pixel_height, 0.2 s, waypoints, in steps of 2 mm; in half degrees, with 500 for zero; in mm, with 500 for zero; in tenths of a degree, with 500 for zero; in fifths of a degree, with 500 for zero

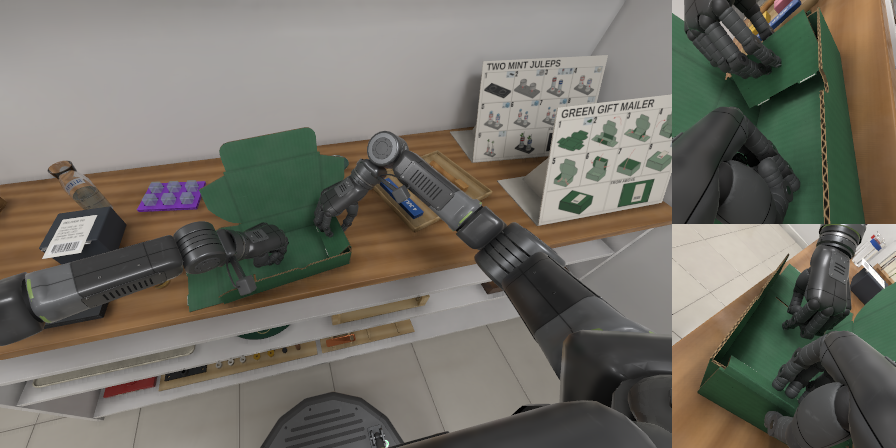R 6 524 423, -6 100 -1, -93 -6 -36, 20, tips 15 31 124, 21 65 125, 4 67 125, -12 63 121, -28 62 109. L -135 571 367, 6 98 17, -73 16 -67, 0, tips 21 -44 80, 19 -40 121, 6 -44 75, -10 -40 66, -22 -39 60. Base. Head -12 48. Camera 1385, 1 77 64, 100 -1 0

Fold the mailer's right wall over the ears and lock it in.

R334232424506500482499t500501499i500502500m500502500r500503500l500503500 L277261402499500501500t500501501i499500500m500500500r500500500l500500500 B500500500
